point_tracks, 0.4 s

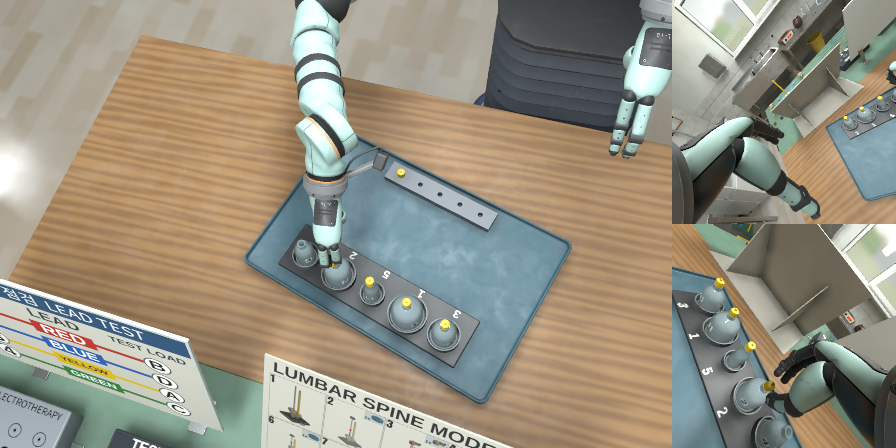R -1 37 1076, 10 42 90, -18 90 -40, 21, tips 12 22 104, 20 56 105, 6 57 105. L 334 -129 780, 11 42 90, 26 -89 38, 81, tips 13 10 103, 18 -89 104, 3 -90 105. Camera 1103, -11 -41 -90
0: (326.1, 214.2, 0.967)
1: (336.9, 234.6, 1.084)
2: (332.2, 258.4, 1.067)
3: (0.012, 0.022, 0.104)
4: (0.020, 0.056, 0.105)
5: (0.006, 0.057, 0.105)
10: (656.5, 43.3, 0.672)
11: (627.9, 76.3, 0.799)
12: (618.8, 148.2, 0.761)
13: (0.013, 0.010, 0.103)
14: (0.018, -0.089, 0.104)
15: (0.003, -0.090, 0.105)

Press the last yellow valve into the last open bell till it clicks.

0: (355.2, 163.7, 0.980)
1: (363.0, 189.0, 1.096)
2: (358.7, 212.1, 1.080)
10: (656.4, 42.3, 0.672)
11: (627.8, 75.6, 0.799)
12: (618.7, 147.4, 0.761)
